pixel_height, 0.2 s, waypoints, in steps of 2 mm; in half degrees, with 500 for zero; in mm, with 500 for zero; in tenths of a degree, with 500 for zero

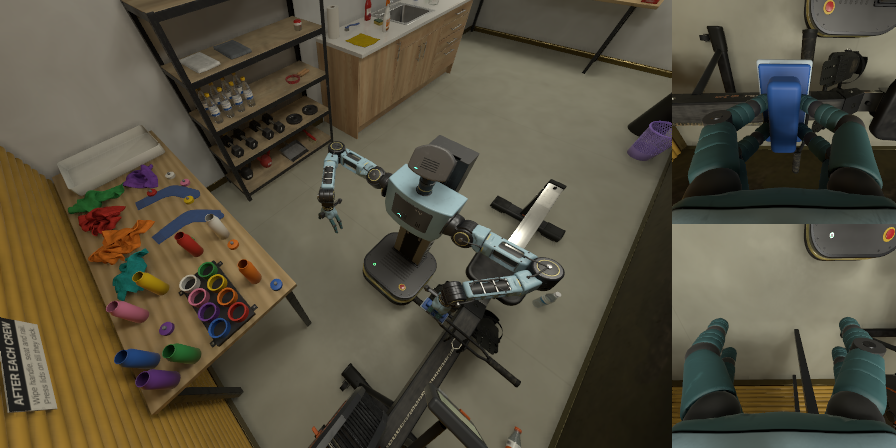R -88 1089 745, 0 100 0, 70 0 -71, 112, tips 19 -66 131, 19 66 131, -19 66 131, -19 -66 131. L 375 1090 277, 0 100 0, 71 -1 71, 23, tips 19 19 130, 19 -20 131, -19 -20 131, -19 19 131. Base. Camera 1869, -4 83 56, 100 5 0

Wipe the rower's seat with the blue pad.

R329222385m500500500r500500500 L435309385500500500486t500473487i500541472m500541472r500458472
